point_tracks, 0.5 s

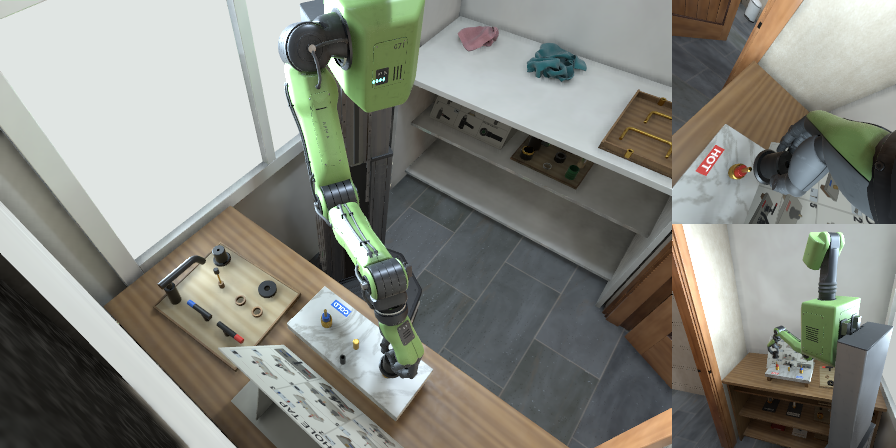R 123 289 955, -25 62 74, 65 68 -35, 31, tips 16 23 124, 24 69 126, 6 69 125, -11 43 56. Camera 1160, -3 -61 -79
0: (413.8, 333.4, 0.866)
1: (384.3, 348.4, 0.964)
2: (400.9, 367.2, 0.946)
3: (0.016, 0.023, 0.124)
4: (0.024, 0.069, 0.126)
5: (0.006, 0.069, 0.125)
6: (-0.011, 0.043, 0.056)

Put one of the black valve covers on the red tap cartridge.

0: (411.2, 333.1, 0.866)
1: (384.3, 350.8, 0.962)
2: (396.0, 364.2, 0.949)
3: (0.017, 0.039, 0.121)
4: (0.023, 0.060, 0.123)
5: (0.006, 0.061, 0.122)
6: (-0.010, 0.043, 0.056)
